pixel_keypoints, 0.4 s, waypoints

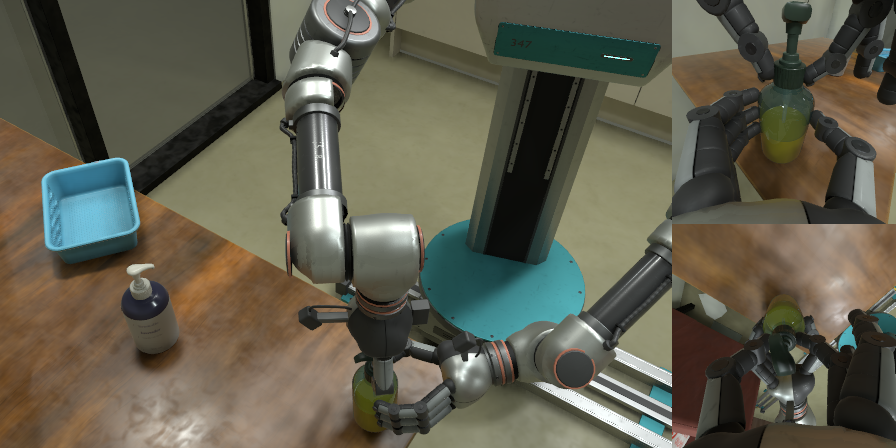R 53 189 854, 1 69 72, -11 -72 69, 21, tips 0 -21 144, 23 77 145, 0 19 146, -23 78 145. L 65 227 895, -97 23 2, -15 -71 69, 55, tips 0 38 145, 23 -35 147, 0 -35 147, -23 -34 147. Base. Camera 871, 0 -69 -72

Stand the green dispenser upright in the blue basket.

R543632500541726506537701494t500524488i500500500m500463480r500500500 L630715501539709502552786498t500503500i500496500m500496500r500496500
